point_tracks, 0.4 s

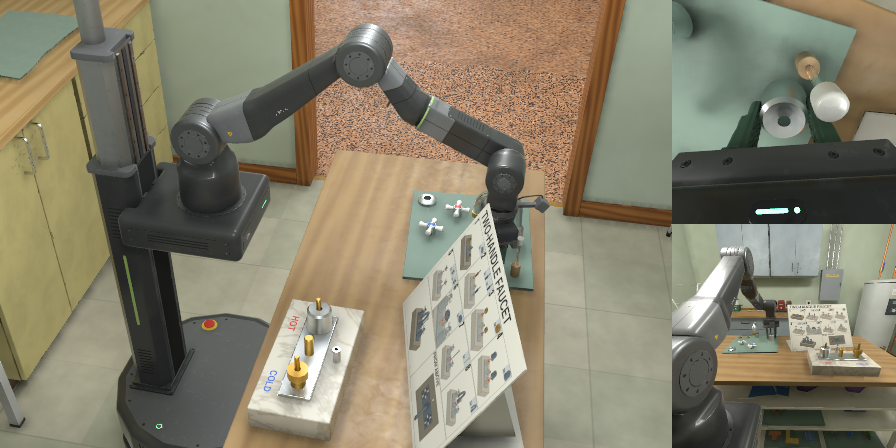R 340 78 1766, 0 80 60, 18 59 -78, 46. Base. Camera 1171, 0 -79 -61
0: (498.6, 214.7, 1.693)
1: (487.0, 249.6, 1.792)
2: (497.1, 268.9, 1.740)
base: (0.000, 0.000, 0.000)

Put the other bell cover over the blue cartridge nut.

0: (492.4, 200.7, 1.669)
1: (481.7, 238.4, 1.763)
2: (490.3, 254.6, 1.719)
